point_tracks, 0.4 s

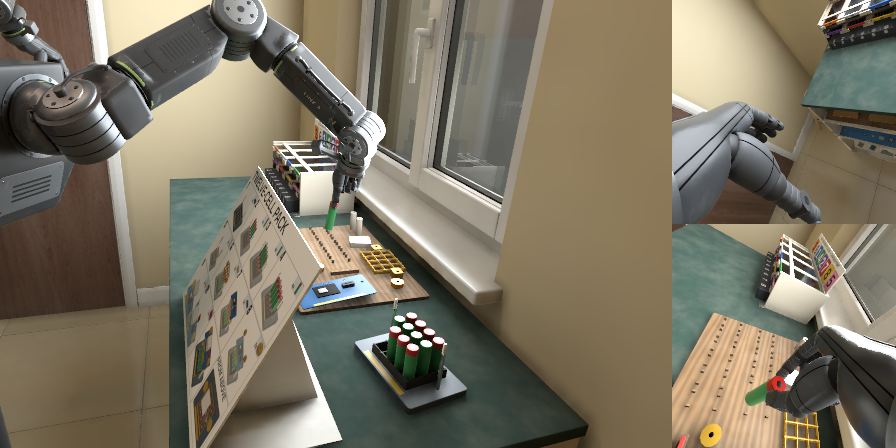R -3 -49 1018, -24 89 38, 4 -38 92, 6, tips 13 26 105, 13 52 105, 6 37 56, -8 35 49, -18 35 45. L -684 -333 1117, -6 93 37, -28 34 -90, 81, tips 13 10 103, 18 -89 104, 3 -90 105, -11 -90 102, -24 -88 86. Base. Camera 500, 6 -92 -38
0: (347.5, 148.6, 0.973)
1: (333.3, 202.8, 1.006)
2: (333.8, 198.7, 1.030)
3: (0.013, 0.026, 0.105)
4: (0.013, 0.052, 0.105)
5: (0.006, 0.037, 0.056)
6: (-0.008, 0.035, 0.049)
7: (-0.018, 0.035, 0.045)
10: (42.3, 31.0, 1.072)
11: (33.2, 86.5, 1.072)
12: (67.8, 83.2, 1.162)
13: (0.013, 0.010, 0.103)
14: (0.018, -0.089, 0.104)
15: (0.003, -0.090, 0.105)
16: (-0.011, -0.090, 0.102)
17: (-0.024, -0.088, 0.086)
base: (0.000, 0.000, 0.000)

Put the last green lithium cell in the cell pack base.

0: (367.5, 158.8, 0.865)
1: (352.8, 218.8, 0.902)
2: (353.8, 215.2, 0.920)
3: (0.013, 0.033, 0.103)
4: (0.014, 0.046, 0.103)
6: (-0.008, 0.035, 0.050)
10: (42.3, 30.9, 1.072)
11: (33.1, 86.4, 1.072)
12: (67.8, 83.2, 1.162)
